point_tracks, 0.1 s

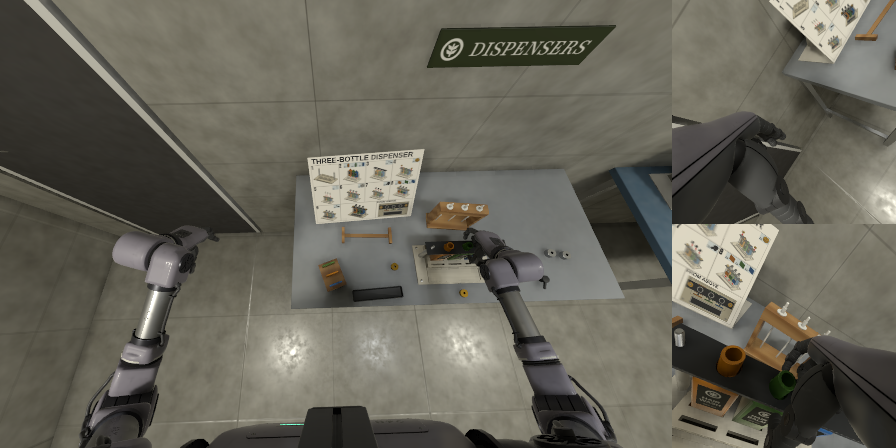R 481 86 817, -6 35 93, 13 -92 36, 37, tips 15 11 113, 24 82 115, 5 45 69, -11 40 62, -27 39 55. L -411 90 691, -22 56 80, -24 77 -60, 96, tips 15 12 123, 26 -105 124, 5 -106 125, -16 -106 122, -40 -102 103. Base. Camera 917, 0 -36 -93
0: (490.2, 236.8, 0.705)
1: (467.5, 254.1, 0.807)
2: (466.2, 239.1, 0.827)
3: (0.015, 0.011, 0.113)
4: (0.024, 0.082, 0.115)
5: (0.005, 0.045, 0.069)
6: (-0.011, 0.040, 0.062)
7: (-0.027, 0.039, 0.055)
10: (190.2, 231.7, 0.595)
11: (190.2, 268.9, 0.656)
12: (212.5, 237.1, 0.726)
13: (0.015, 0.012, 0.123)
14: (0.026, -0.105, 0.124)
15: (0.005, -0.106, 0.125)
16: (-0.016, -0.106, 0.122)
17: (-0.040, -0.102, 0.103)
base: (0.000, 0.000, 0.000)

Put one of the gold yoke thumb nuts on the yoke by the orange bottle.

0: (493.2, 235.4, 0.691)
1: (469.7, 253.0, 0.793)
2: (468.4, 238.1, 0.813)
3: (0.015, 0.012, 0.113)
4: (0.024, 0.081, 0.115)
5: (0.005, 0.044, 0.073)
6: (-0.011, 0.040, 0.065)
7: (-0.028, 0.038, 0.058)
10: (190.2, 231.7, 0.595)
11: (190.3, 268.9, 0.656)
12: (212.5, 237.1, 0.725)
